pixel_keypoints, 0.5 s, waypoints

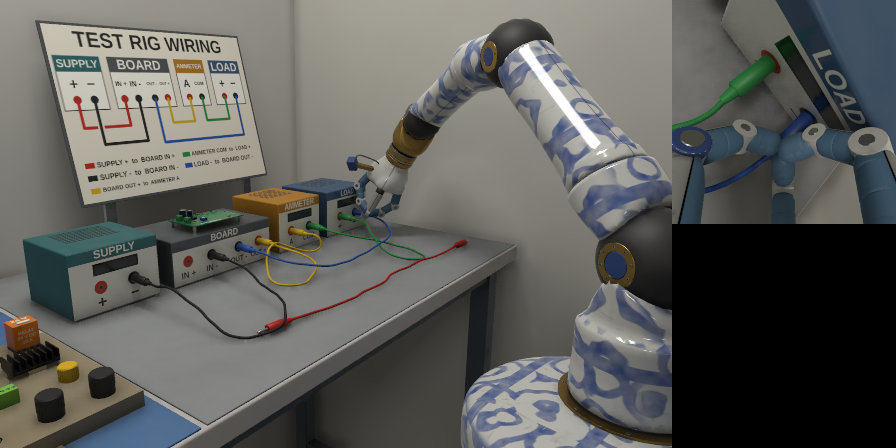R 65 -22 1232, -41 72 56, 28 -48 83, 2, tips 0 -12 134, 5 2 129, -9 5 134. Base. Camera 323, 0 -97 -25

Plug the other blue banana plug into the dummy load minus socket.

R552423503526488506528483501t500513493i495498496m514493489 B501500501
